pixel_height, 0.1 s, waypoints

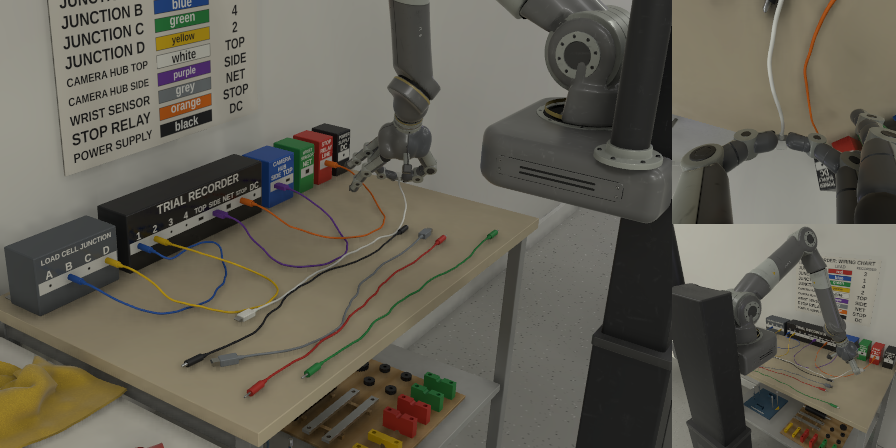R 157 688 1857, -3 87 49, -100 -5 2, 9, tips 0 -20 158, 30 95 176, 0 12 161, -30 108 171. Base. Camera 761, 1 40 92, 100 -3 0

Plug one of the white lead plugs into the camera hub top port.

R353177075499425500491t500510494i500500500m500485491r500501499 B500500500
